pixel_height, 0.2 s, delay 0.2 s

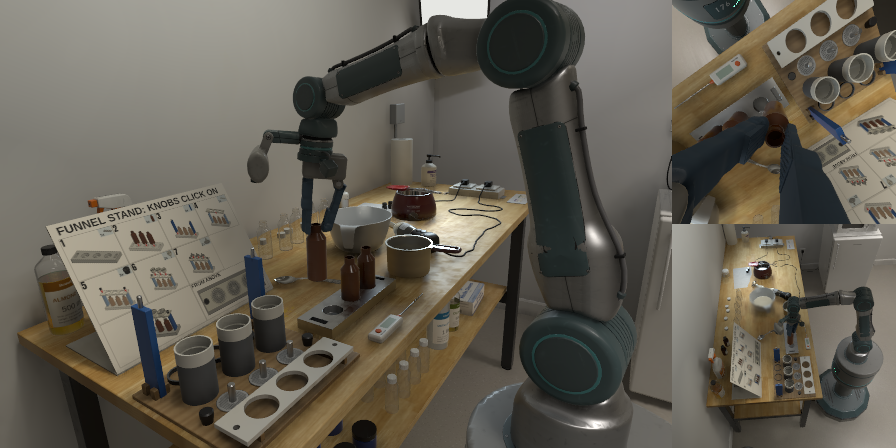R -61 261 845, -12 99 -1, -99 -12 -11, 21. Base. Camera 484, -1 29 96, 100 4 0

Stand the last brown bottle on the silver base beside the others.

R324253156501500499479 B500500500
